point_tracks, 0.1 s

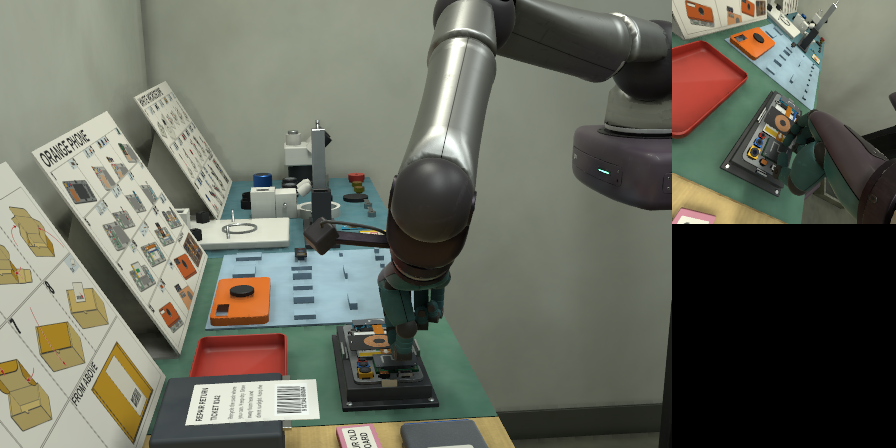R 69 146 877, 2 96 28, -7 -28 96, 3, tips 18 34 106, 18 60 108, 6 43 73, -10 40 66, -22 39 59. Base. Camera 406, -2 -97 -25
0: (397.1, 251.5, 0.843)
1: (398.6, 358.1, 0.866)
2: (395.7, 349.0, 0.888)
3: (0.018, 0.034, 0.106)
4: (0.018, 0.060, 0.108)
5: (0.006, 0.043, 0.073)
6: (-0.010, 0.040, 0.066)
7: (-0.022, 0.039, 0.059)
base: (0.000, 0.000, 0.000)

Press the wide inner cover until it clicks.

0: (396.7, 252.5, 0.845)
1: (398.2, 359.0, 0.867)
2: (395.2, 349.7, 0.890)
3: (0.018, 0.033, 0.106)
5: (0.006, 0.043, 0.074)
7: (-0.022, 0.039, 0.060)
